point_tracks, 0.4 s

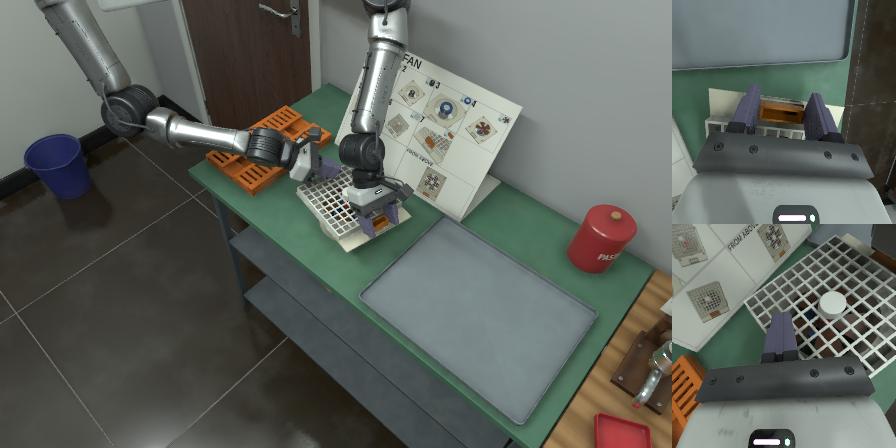R -7 -129 1190, 89 25 39, 6 77 -63, 0. L 98 0 1098, 26 86 43, -83 43 -36, 54. Base. Camera 958, 0 -63 -77
0: (285.8, 154.0, 1.144)
1: (331.8, 166.4, 1.197)
2: (332.2, 172.2, 1.184)
10: (366.7, 173.9, 1.045)
11: (365.8, 230.1, 1.084)
12: (392.3, 215.8, 1.111)
base: (0.000, 0.000, 0.000)

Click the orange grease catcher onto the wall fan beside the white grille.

0: (284.2, 150.8, 1.136)
1: (330.5, 163.4, 1.189)
2: (330.9, 169.2, 1.176)
10: (367.5, 169.9, 1.038)
11: (363.7, 228.0, 1.074)
12: (394.9, 211.6, 1.106)
